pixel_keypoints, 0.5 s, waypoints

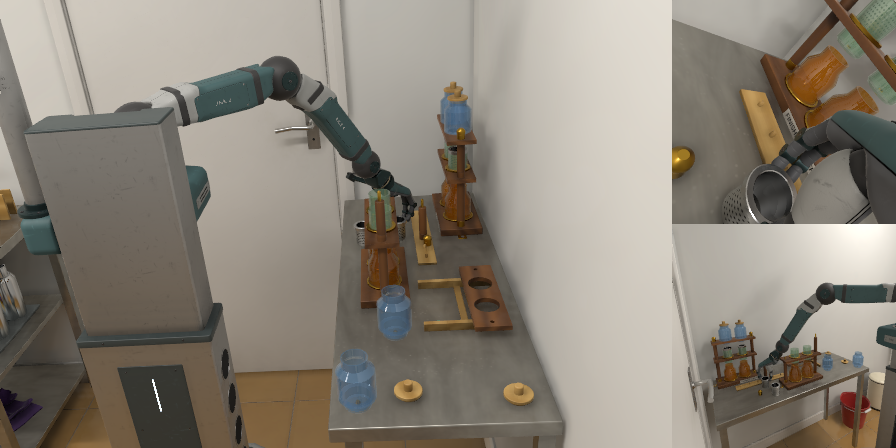R 179 -14 1808, 9 90 44, 80 -32 50, 49, tips 15 13 125, 24 77 126, 6 76 126. Base. Camera 847, -9 -90 -43

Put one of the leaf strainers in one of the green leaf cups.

R559430497554492499568483495t501512499i499494499m500495499 B500500500
